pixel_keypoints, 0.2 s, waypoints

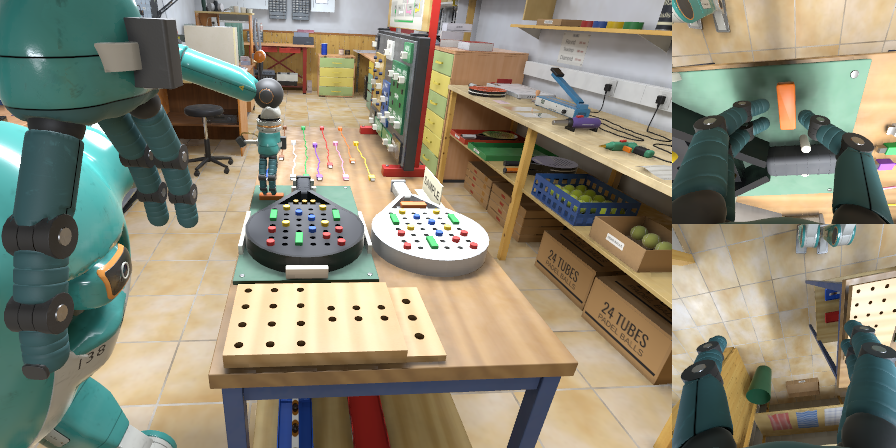R -128 20 256, -4 90 44, 4 -44 90, 126, tips 0 -75 146, 12 74 147, -12 74 147. L -172 -101 1110, -4 90 44, 3 -44 90, 31, tips 0 25 145, 12 -24 146, -12 -24 146. Base. Camera 445, 4 -90 -44

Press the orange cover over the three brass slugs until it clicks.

R245229500 L433375501437436504433448498t500500500i500501500m500500500
